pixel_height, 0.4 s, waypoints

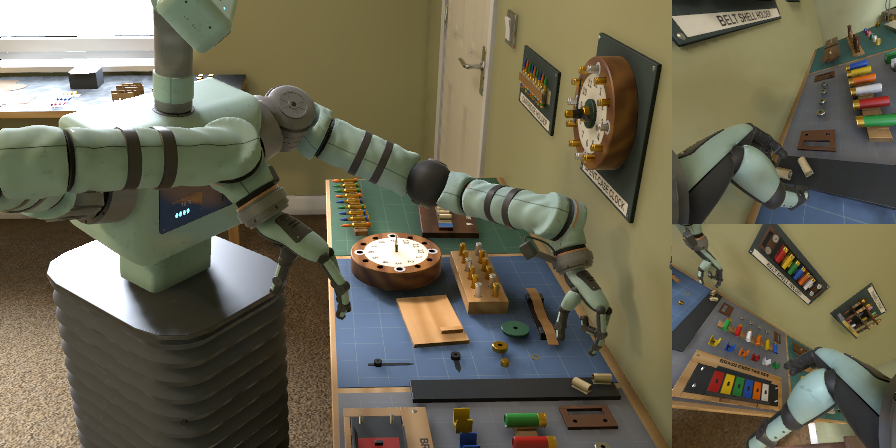R -36 477 805, 0 100 -1, 87 -1 -48, 81, tips 13 -10 103, 18 89 104, 3 90 105. L 384 677 999, -23 95 -21, -69 -1 73, 27, tips 13 -12 104, 13 -67 105, 5 -36 62. Base. Camera 753, 0 42 91, 100 1 0

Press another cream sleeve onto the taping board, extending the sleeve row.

R308296276500500500500 L582368045499505499501t500500500i501499500m500500499 B500500500
